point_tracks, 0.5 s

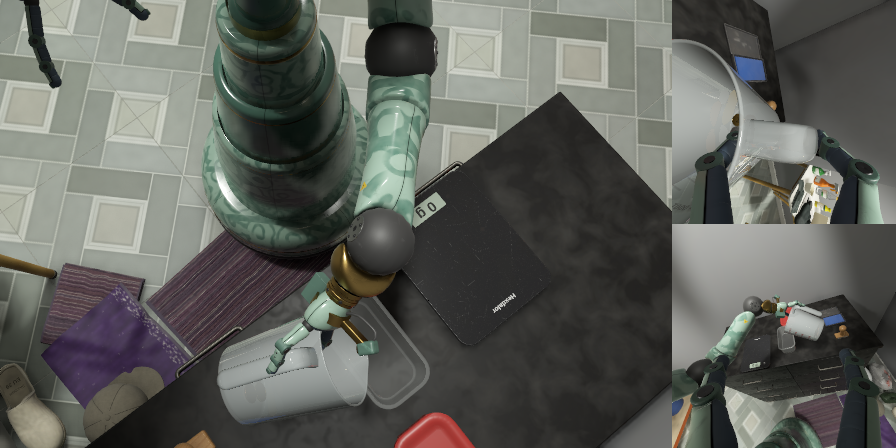R -213 -159 598, 58 76 28, -81 59 6, 83, tips 0 -50 96, 0 49 97. L -49 150 731, -54 77 34, -57 -4 -82, 40, tips 0 27 96, 0 -24 96. Camera 978, 1 -26 -97
0: (-3.4, -77.4, 0.564)
1: (140.5, 8.0, 0.595)
2: (48.9, 78.5, 0.601)
3: (0.000, -0.050, 0.096)
4: (0.000, 0.049, 0.097)
10: (350.9, 279.6, 0.690)
11: (271.8, 365.4, 0.706)
12: (306.7, 358.5, 0.755)
13: (0.000, 0.027, 0.096)
14: (0.000, -0.024, 0.096)

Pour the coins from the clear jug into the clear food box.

0: (-3.7, -77.3, 0.564)
1: (140.1, 8.1, 0.595)
2: (48.5, 78.6, 0.601)
10: (357.3, 267.0, 0.715)
11: (288.4, 357.0, 0.724)
12: (309.7, 351.4, 0.764)
13: (0.000, -0.015, 0.068)
14: (0.000, 0.023, 0.054)
